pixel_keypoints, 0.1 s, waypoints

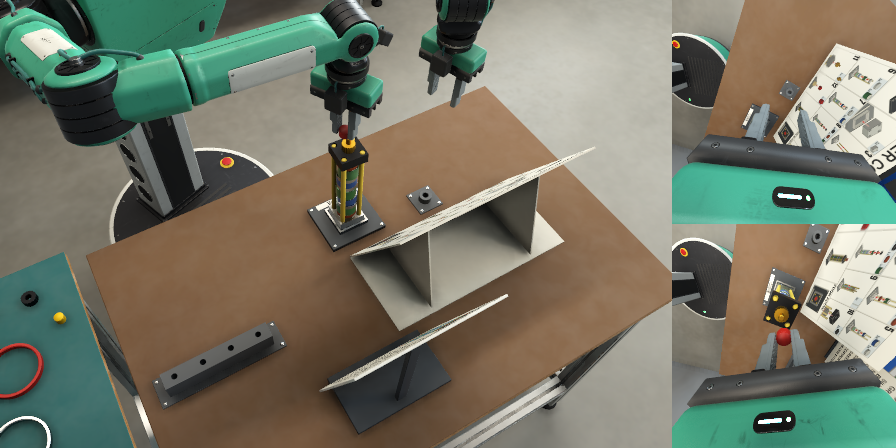R 16 -168 1044, -1 56 83, 86 42 -27, 20. L 208 -251 1145, 0 57 83, 75 54 -37, 42. Camera 1080, 0 -56 -83

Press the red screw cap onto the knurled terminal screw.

R511279507504354504514360509 L616230499620317500593293500
